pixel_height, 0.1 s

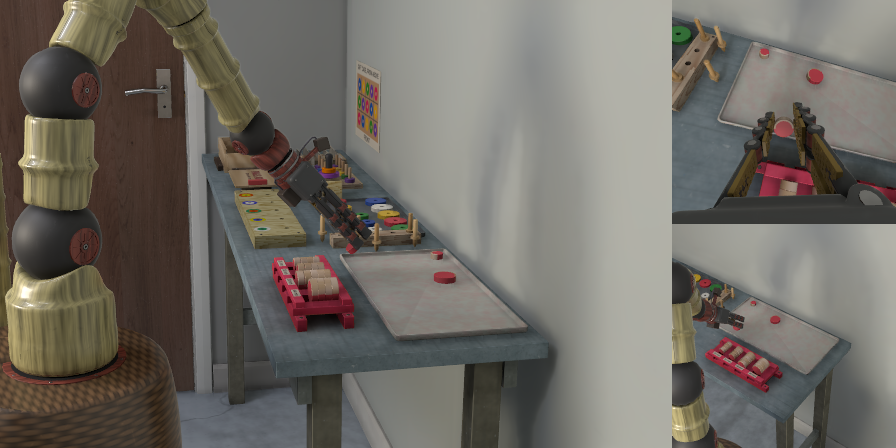R 37 513 1794, 67 72 15, 41 -19 -89, 28. Base. Camera 600, 0 27 96, 100 -1 0

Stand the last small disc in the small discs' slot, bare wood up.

R340232093501495478494 B500500500
